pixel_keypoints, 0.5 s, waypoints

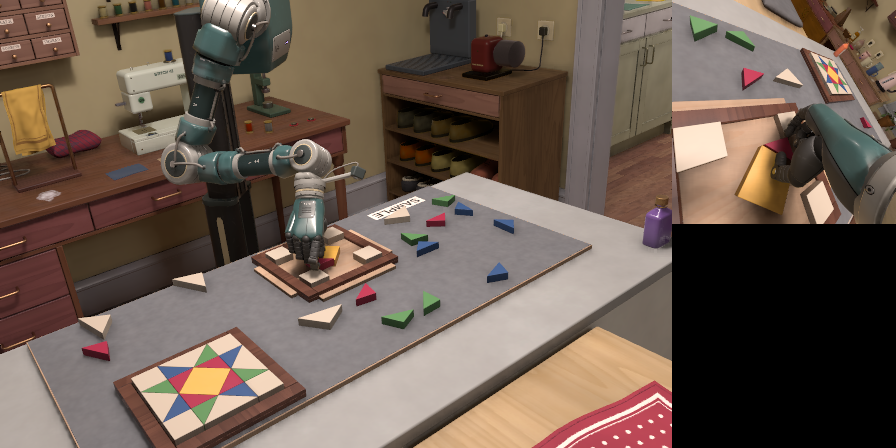R -37 85 1318, 9 90 43, -16 44 -88, 15, tips 17 25 106, 17 67 108, 6 44 69, -10 41 62, -22 40 56. Base. Camera 664, -9 -90 -42

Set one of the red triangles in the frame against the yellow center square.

R475481500483552502480567498t500497500i500503500m500500501r500500500l500500500 B500500500
